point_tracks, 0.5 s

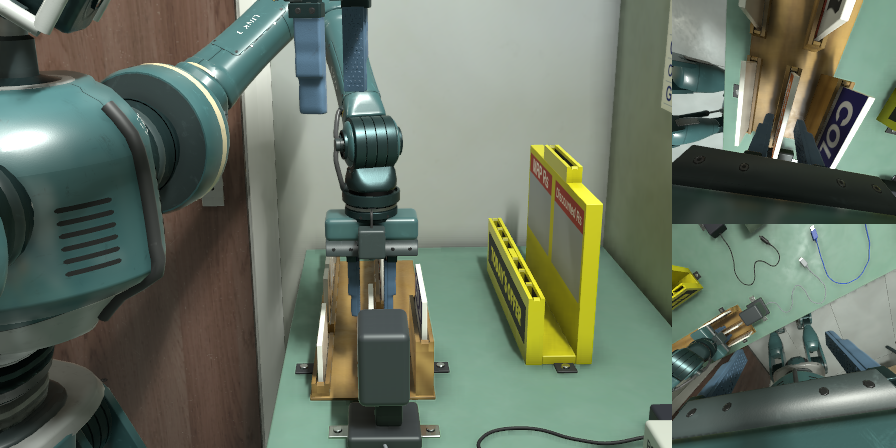R 0 -116 696, 3 95 30, -29 29 -91, 110. L 46 102 1036, 2 95 30, 100 -1 -3, 30. Base. Camera 495, -3 -95 -30
0: (330.5, -63.6, 0.660)
1: (355.7, 76.3, 0.755)
2: (310.2, 98.4, 0.636)
10: (370.3, 212.9, 0.999)
11: (390.8, 303.8, 1.035)
12: (351.4, 304.1, 1.037)
base: (0.000, 0.000, 0.000)

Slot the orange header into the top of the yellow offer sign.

10: (370.3, 213.0, 0.999)
11: (379.1, 303.9, 1.036)
12: (363.3, 304.0, 1.036)
